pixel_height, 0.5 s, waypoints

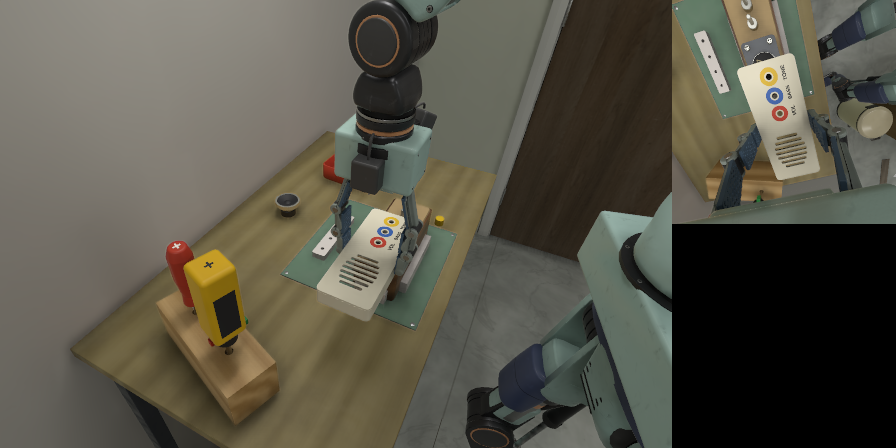R 59 384 410, 1 100 0, 89 -1 -46, 75. Camera 525, 1 64 77, 100 -2 0

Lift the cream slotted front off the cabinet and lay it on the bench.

R346321084499500500487
